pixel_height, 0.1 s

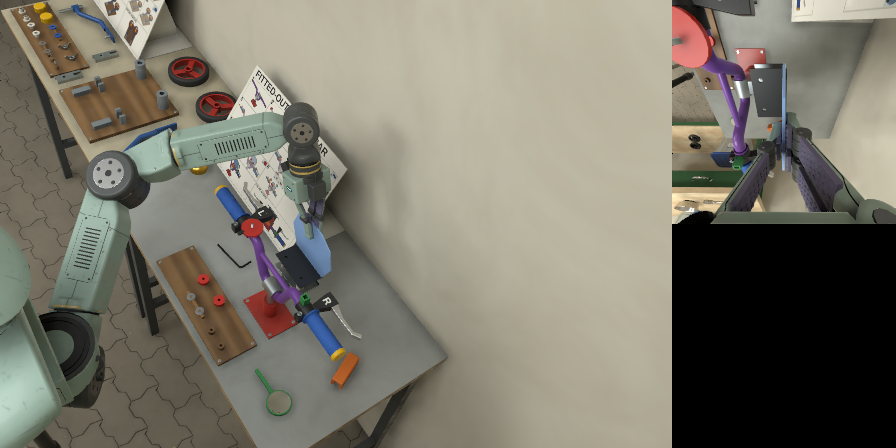R 87 1006 776, 19 94 -29, 83 1 57, 2. Base. Camera 1263, 11 78 62, 99 -14 0

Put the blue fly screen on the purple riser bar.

R311230254500500500498 B500500500
